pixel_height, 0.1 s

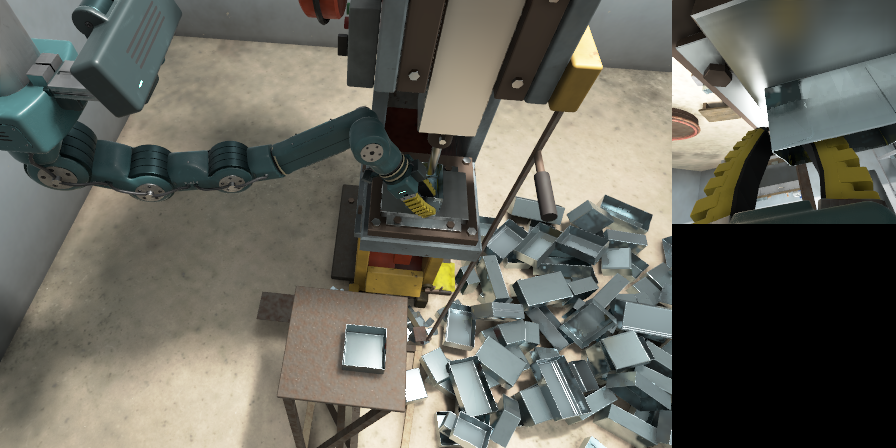R 214 799 577, 63 77 -7, 12 0 99, 29. Camera 1109, 0 84 55, 100 -1 0

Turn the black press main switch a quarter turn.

R425200319500500500499
